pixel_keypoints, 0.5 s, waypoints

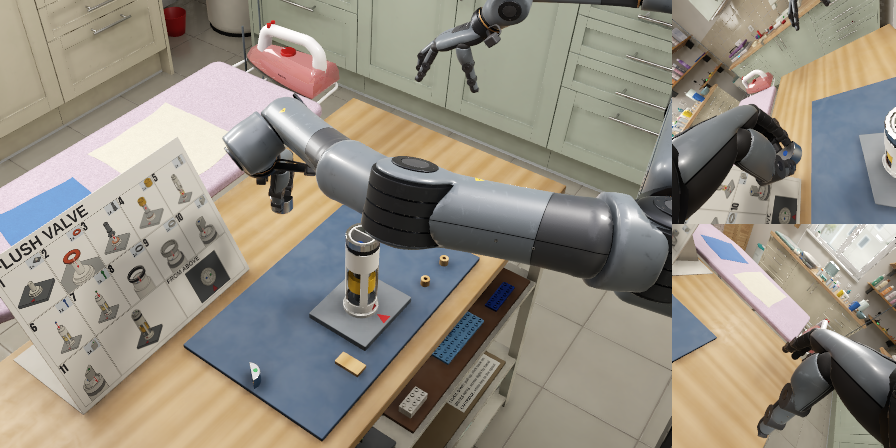R 234 -302 1577, 0 74 68, -89 -30 34, 96, tips 17 -13 122, 29 106 123, 6 107 125, -18 107 121. L -98 -44 1321, -1 73 68, -11 67 -73, 17, tips 17 -31 123, 25 -65 125, 6 -64 124, -14 -43 56. Base. Camera 1940, 0 -74 -68

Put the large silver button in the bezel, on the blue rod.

R615206500636294500584274500 L494377447491469455497457446t501491498i500505499m500503499r500500500 B500500500
